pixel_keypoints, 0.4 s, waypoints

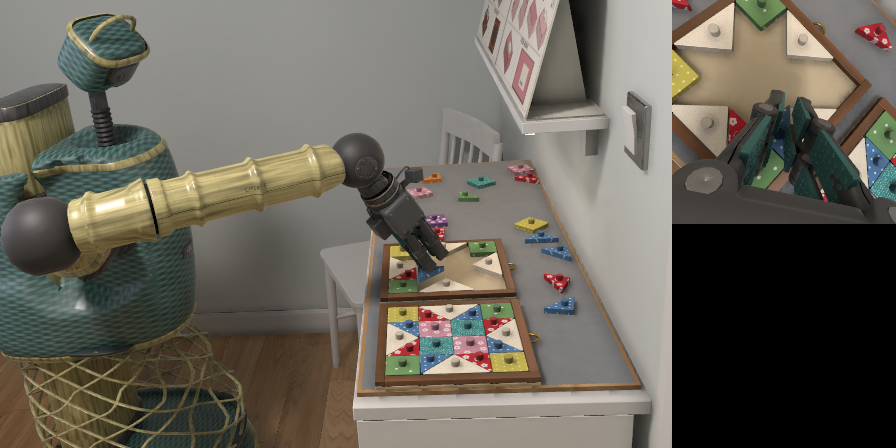R 161 52 1327, 55 66 51, 43 30 -85, 12. Base. Camera 629, -9 -92 -37

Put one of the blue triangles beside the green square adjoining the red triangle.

R557490504589555501595561509 B500500500
